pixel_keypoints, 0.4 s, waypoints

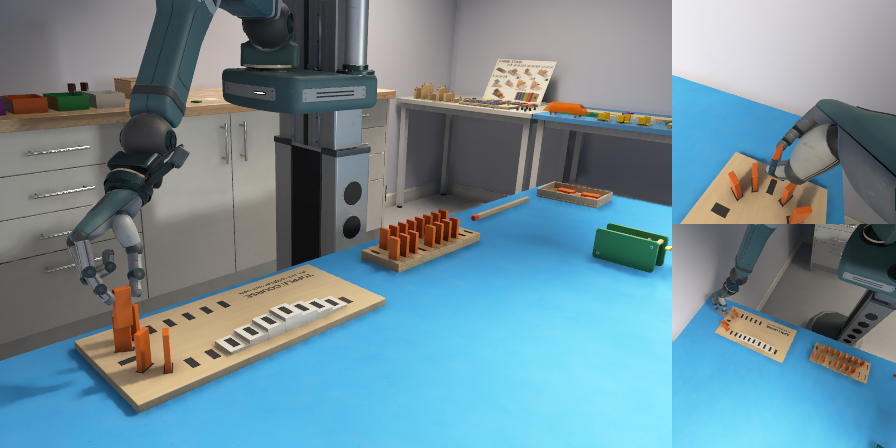R -278 86 738, 34 93 -11, -72 19 -66, 10, tips 15 28 125, 15 62 126, 7 44 68. Base. Camera 433, 2 -95 -31

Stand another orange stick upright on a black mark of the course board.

R260519520294643516280650525t500505499i500496499m500500500 B500500500
